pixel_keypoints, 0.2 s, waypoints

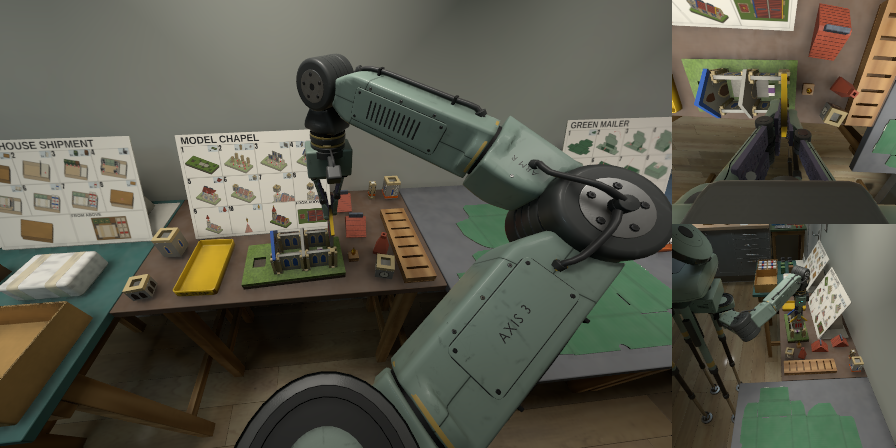R -14 -37 511, 0 74 68, 99 -10 11, 6. Base. Head -5 43. Camera 1346, 0 -73 -68

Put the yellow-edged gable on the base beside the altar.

R492407512489479510497478509
